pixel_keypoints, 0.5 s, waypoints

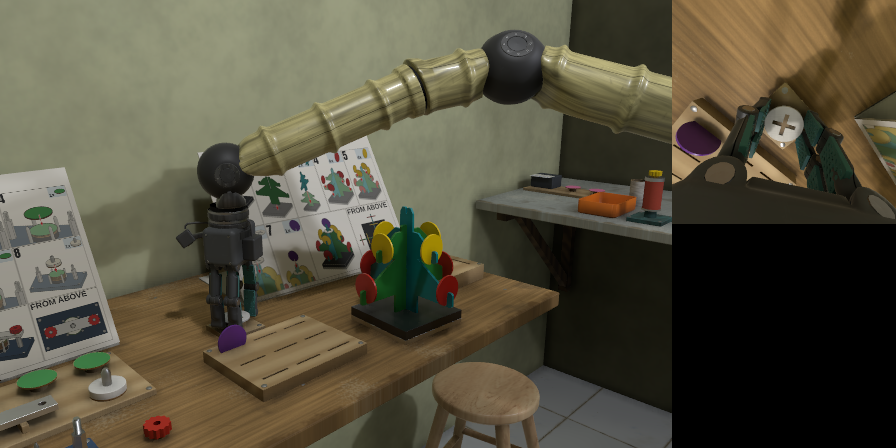R -165 142 953, 2 97 25, 29 -24 92, 45. Camera 411, -2 -97 -25

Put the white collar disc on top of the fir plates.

R394458481390576484407559479
